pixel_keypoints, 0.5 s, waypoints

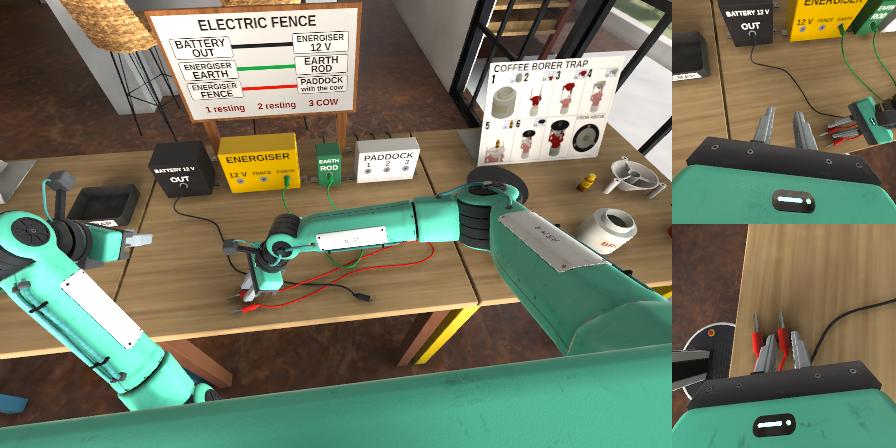R -209 159 726, -53 65 55, -34 -76 56, 22. L -388 25 594, 14 -1 99, 97 19 -14, 29. Base. Camera 692, 0 -60 -80

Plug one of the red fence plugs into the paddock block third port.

R432555500411604509410592492 L241523500 B500500500
